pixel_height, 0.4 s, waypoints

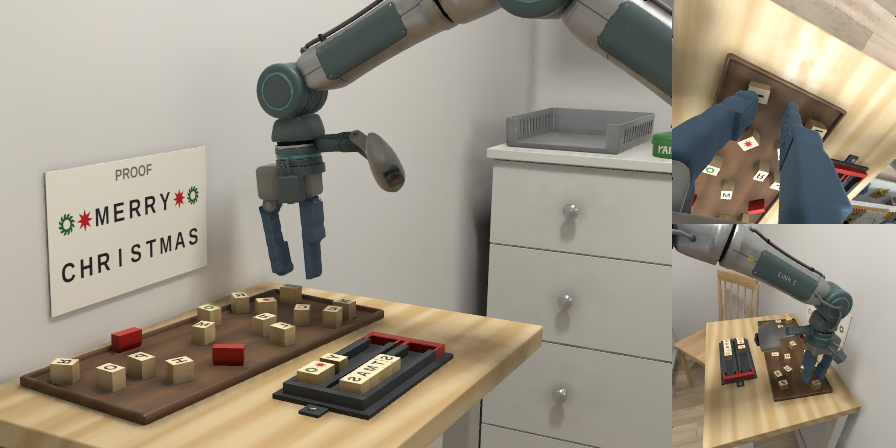R -32 335 1339, 10 99 -5, 91 -11 -39, 30. Camera 394, 0 20 98, 100 -1 0

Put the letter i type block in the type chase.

R302268053501499501500
